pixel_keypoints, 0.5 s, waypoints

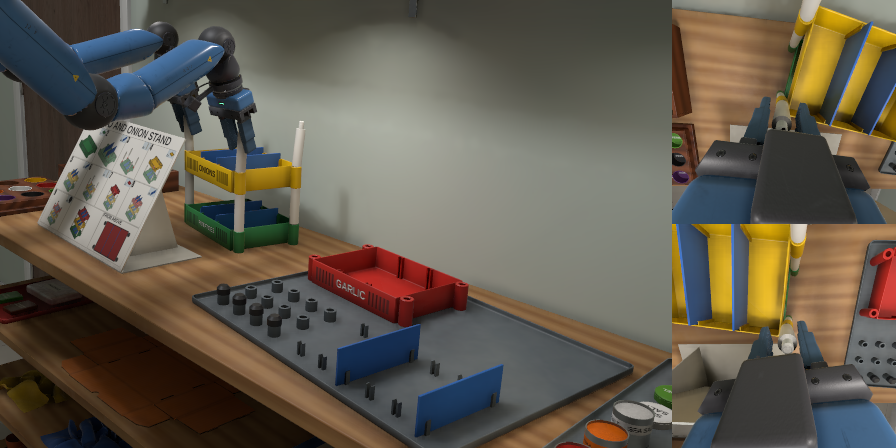R -205 -173 1614, 16 84 53, 78 22 -59, 38. L -357 -237 1826, 21 86 47, 63 24 -73, 38. Base. Camera 527, 6 -96 -27

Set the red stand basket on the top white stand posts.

R385248488392325487407330488 L333234485354308487344304484 B500500500
